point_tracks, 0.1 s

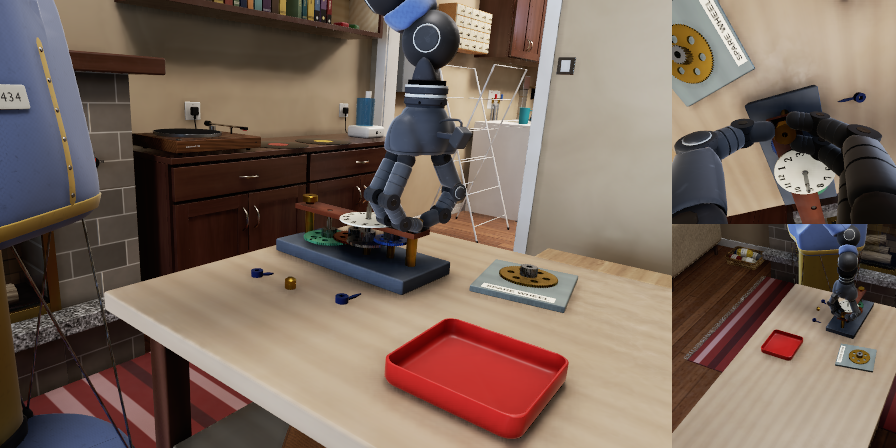R 118 6 755, -4 96 26, -88 9 -46, 14, tips 0 -22 158, 15 11 159, -15 18 159. Camera 278, 4 -97 -26
0: (420.8, 146.0, 0.724)
1: (423.3, 225.8, 0.763)
2: (404.8, 227.9, 0.747)
3: (0.000, -0.022, 0.158)
4: (0.015, 0.011, 0.159)
5: (-0.015, 0.018, 0.159)

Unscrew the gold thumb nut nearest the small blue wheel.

0: (417.8, 145.4, 0.729)
1: (415.1, 224.5, 0.768)
2: (408.3, 227.0, 0.753)
3: (0.000, -0.012, 0.153)
4: (0.015, 0.006, 0.157)
5: (-0.015, 0.012, 0.157)
